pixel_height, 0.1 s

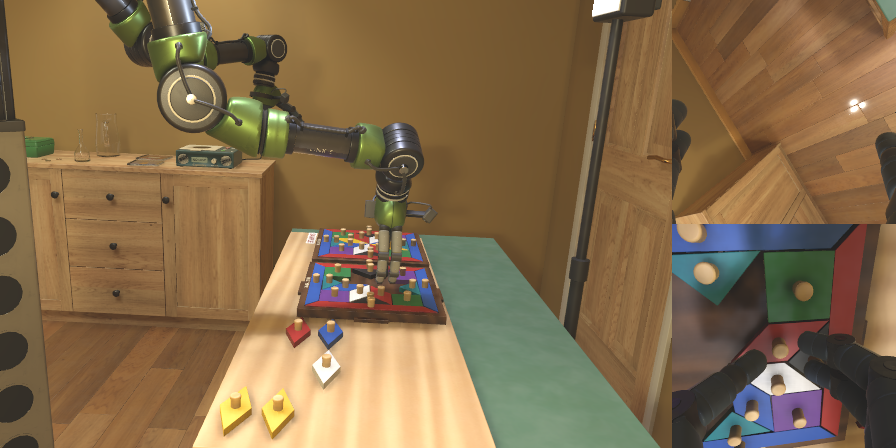R 105 353 1003, -3 99 -13, 2 -13 -99, 23, tips 0 -21 146, 12 18 146, -12 21 147. L -152 171 1658, 33 88 34, -62 48 -63, 126, tips 0 75 145, 12 -74 147, -12 -74 147. Base. Camera 427, 1 25 97, 100 -4 0

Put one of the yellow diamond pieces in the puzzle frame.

R375273084501500499501t500500500i500501501m500500500 L280132256500500500500 B500500500
